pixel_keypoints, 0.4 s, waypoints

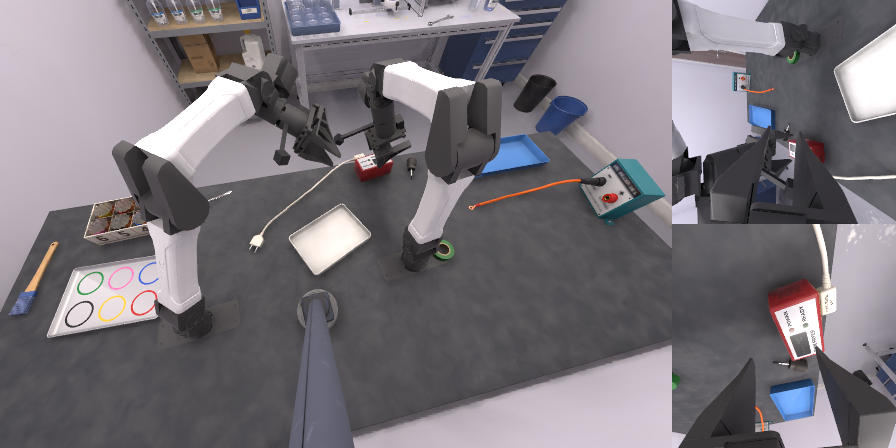R 124 -215 713, 29 34 89, -26 -87 42, 75. L -8 -157 536, 84 35 41, -52 36 78, 33. Camera 628, 0 -49 -87

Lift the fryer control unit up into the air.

R525361507542413503529382504 L449362501490410500502390500
